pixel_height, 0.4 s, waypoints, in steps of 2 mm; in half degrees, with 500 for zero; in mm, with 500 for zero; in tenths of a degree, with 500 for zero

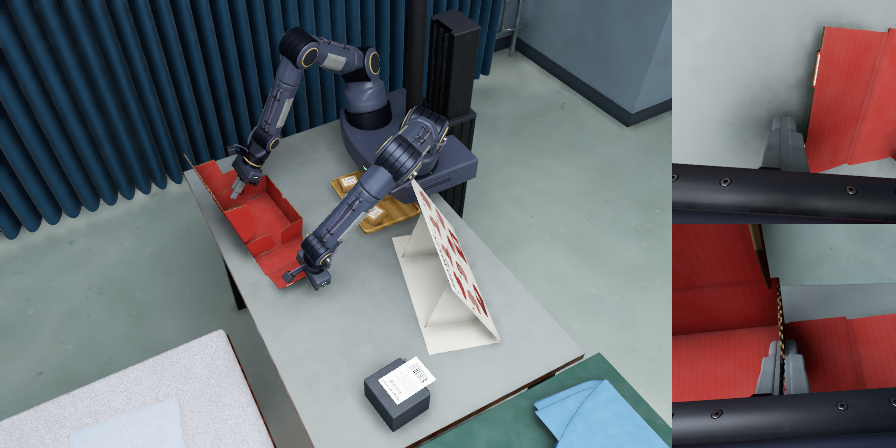R -407 1298 1408, -56 76 -32, -50 0 86, 2. L -148 1336 1067, -17 95 27, -50 -32 81, 0. Base. Camera 2132, -4 72 69, 100 6 0

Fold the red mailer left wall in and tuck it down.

R233196412502500496498 L307278398509500506500 B500500500
